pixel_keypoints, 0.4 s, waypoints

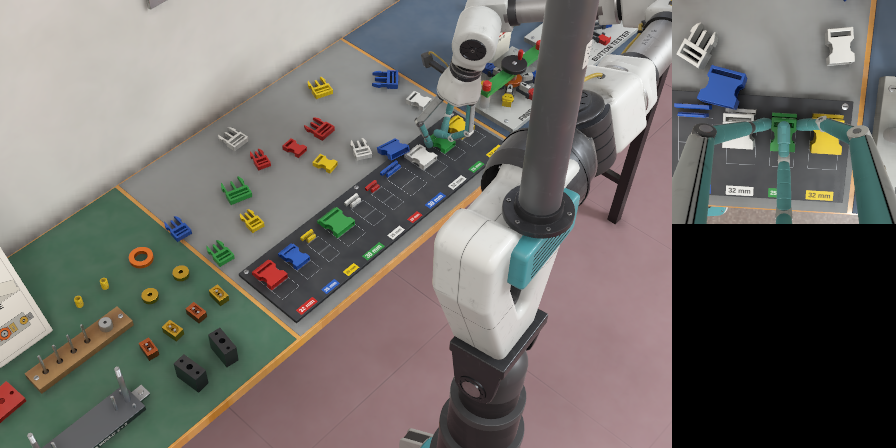R 212 -167 1914, -12 56 82, 94 -20 27, 30, tips 0 -25 199, 19 13 199, 14 -8 183. Camera 1362, -1 -65 -76

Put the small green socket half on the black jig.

R617315500589379499619371501t500492500i511508500m500500500
